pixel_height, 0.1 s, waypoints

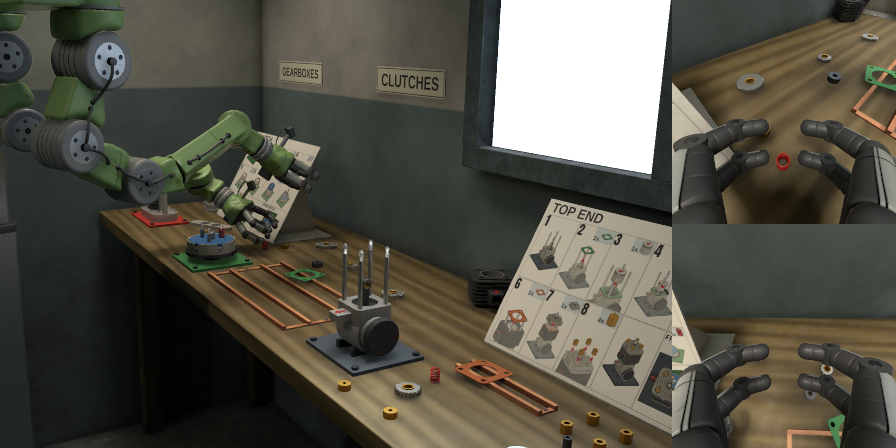R -66 347 1887, 68 59 43, 54 0 -84, 27, tips 19 -22 130, 18 22 130, -18 22 131, -18 -22 130. L -168 505 1978, 80 57 -20, -25 0 -97, 30, tips 19 23 131, 18 -23 131, -18 -23 130, -18 23 130. Base. Camera 548, 0 23 97, 100 -1 0

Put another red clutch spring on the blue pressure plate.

R307183200500500500499t500500500i500500500m500500499r500500500 L270238034499501501499t500499500i500501500m500500500r500500499 B500500500
